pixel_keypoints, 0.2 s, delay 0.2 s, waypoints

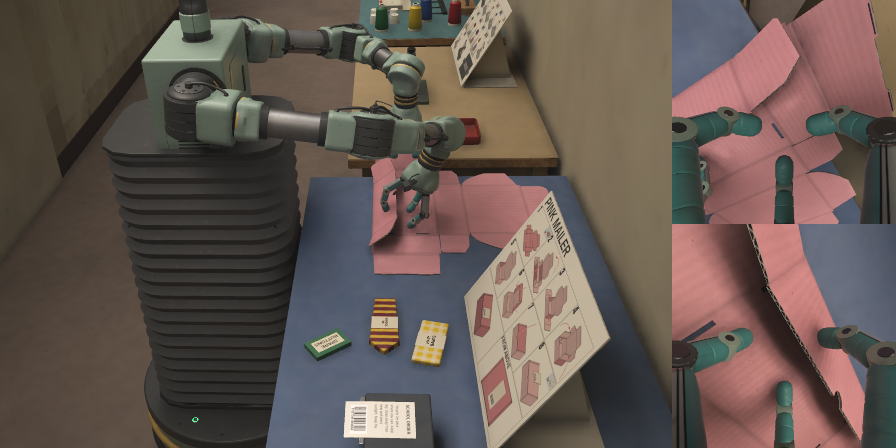R 166 -26 1796, -36 77 52, -42 -64 65, 68, tips 0 -41 144, 36 22 144, -36 21 144. L 184 -186 1938, 4 81 59, 5 -59 81, 45, tips 0 30 133, 26 -15 133, -26 -15 133. Base. Camera 980, -4 -84 -54

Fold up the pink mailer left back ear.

R585434505572505507558478502t500494502i479495496m491498502 L587331504585381505586402502t500500500i500500500m500500500 B500500500
